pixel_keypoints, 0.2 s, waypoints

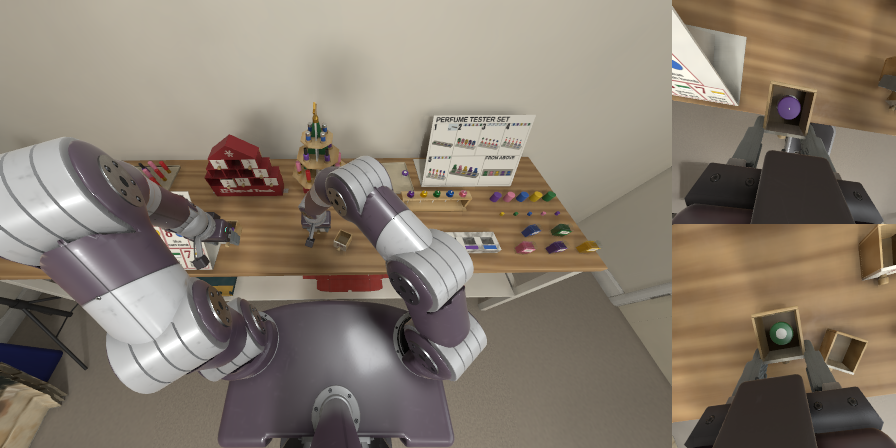R -66 15 839, -1 30 95, 100 -1 1, 52. L -327 48 665, -1 31 95, 100 0 1, 52. Base. Head 0 57. Camera 790, 0 -54 -84

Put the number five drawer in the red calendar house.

R490485493484502494500501493 L377511475409528479388528480 B500500500
